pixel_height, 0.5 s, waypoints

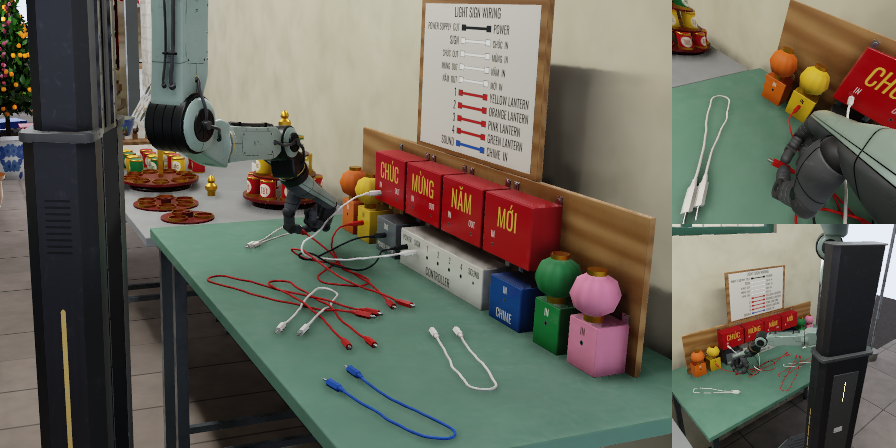R -65 504 1993, -19 97 17, 82 6 57, 0, tips 22 42 128, 25 65 131, 8 53 84, -13 49 75. Base. Camera 546, 0 23 97, 100 -2 0

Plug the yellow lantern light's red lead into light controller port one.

R324239054494578515501t501509496i502491495m500500499r500500500 B500500500
